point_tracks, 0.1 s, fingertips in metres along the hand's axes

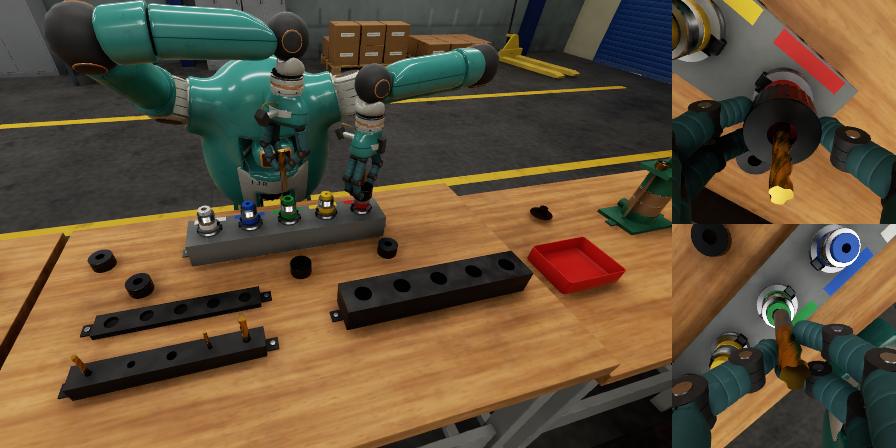R -106 -127 691, -11 78 61, -89 -35 29, 0, tips 0 -9 145, 12 14 148, -12 1 143. L 65 -88 783, -3 78 62, 62 -47 63, 37, tips 0 28 145, 12 -27 146, -12 -27 146. Base. Camera 549, 3 -78 -63
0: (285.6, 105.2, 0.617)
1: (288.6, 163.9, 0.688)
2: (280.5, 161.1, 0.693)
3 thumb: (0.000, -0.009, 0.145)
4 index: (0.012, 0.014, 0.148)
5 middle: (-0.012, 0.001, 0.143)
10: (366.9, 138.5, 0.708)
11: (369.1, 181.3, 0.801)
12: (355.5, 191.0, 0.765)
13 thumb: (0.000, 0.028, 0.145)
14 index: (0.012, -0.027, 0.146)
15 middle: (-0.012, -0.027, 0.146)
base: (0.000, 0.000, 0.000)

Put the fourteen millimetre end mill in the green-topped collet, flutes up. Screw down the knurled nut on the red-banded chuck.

0: (288.3, 105.8, 0.626)
1: (290.9, 163.3, 0.698)
2: (283.0, 160.5, 0.704)
3 thumb: (0.000, 0.001, 0.141)
4 index: (0.012, -0.002, 0.141)
5 middle: (-0.012, 0.000, 0.143)
10: (367.3, 138.7, 0.708)
11: (369.4, 183.7, 0.792)
12: (355.6, 188.8, 0.772)
13 thumb: (0.000, -0.002, 0.133)
14 index: (0.012, -0.004, 0.138)
15 middle: (-0.012, -0.003, 0.139)
